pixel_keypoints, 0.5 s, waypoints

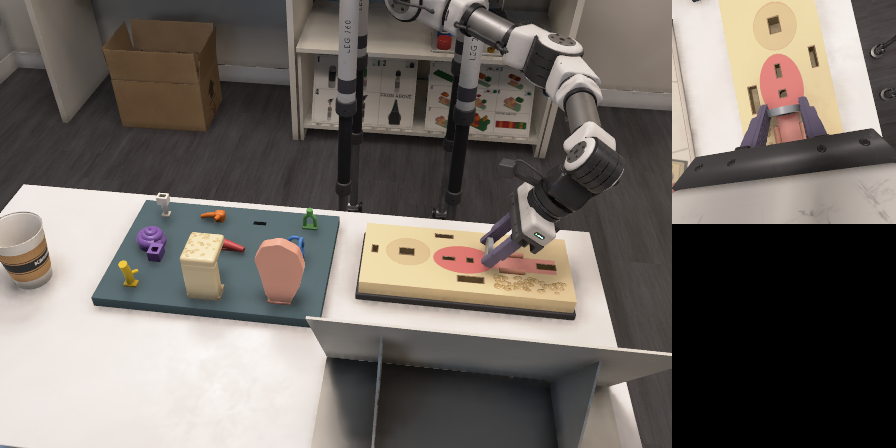R 257 43 1090, -54 58 61, 14 -65 74, 40. Base. Camera 813, 0 -76 -65

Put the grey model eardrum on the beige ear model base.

R704476503652555506651524499
